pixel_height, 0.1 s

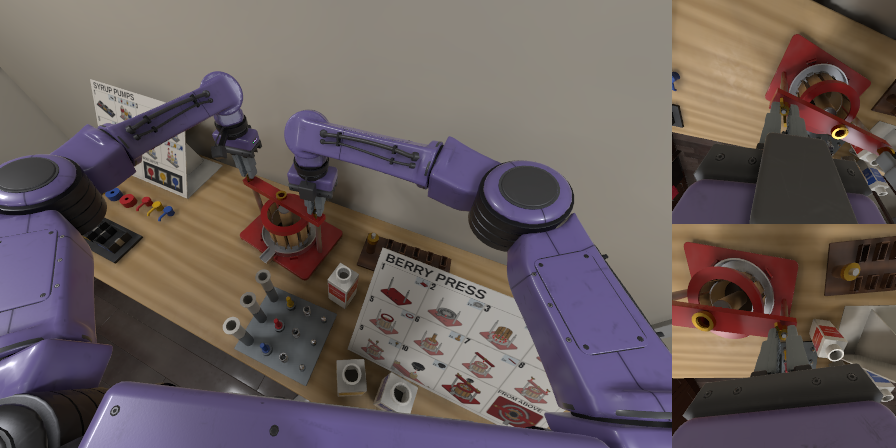R -49 504 409, 0 100 0, 96 0 -27, 13. L -234 504 535, 0 100 -1, 95 -1 -30, 13. Base. Head 6 54. Camera 726, 0 81 58, 100 0 0

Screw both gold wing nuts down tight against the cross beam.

R314207222500573500499 L247170223500573500499 B500500500
